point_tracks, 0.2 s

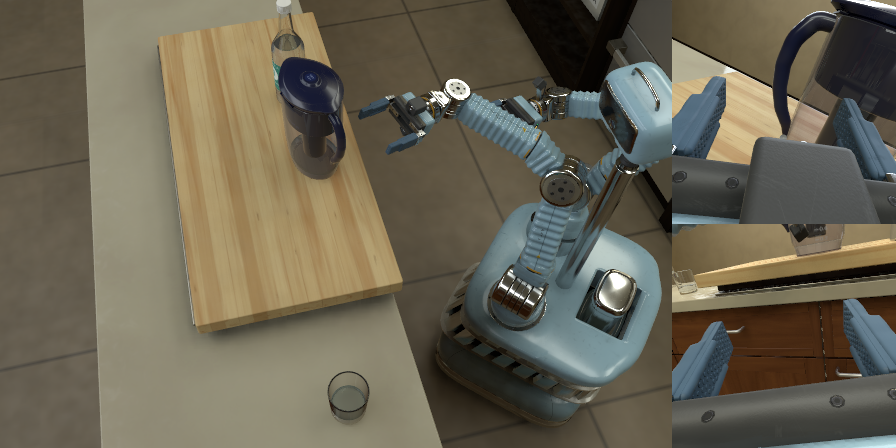R 399 -252 1728, -86 32 -40, -49 -73 48, 94. L 92 -204 1473, -80 39 -46, -56 -77 32, 94. Camera 2244, -1 -56 -83
0: (527.4, 112.1, 1.775)
1: (505.7, 139.0, 1.701)
2: (478.8, 109.5, 1.755)
10: (418.4, 111.9, 1.529)
11: (362.4, 110.3, 1.491)
12: (392.7, 148.4, 1.455)

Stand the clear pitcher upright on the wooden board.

done
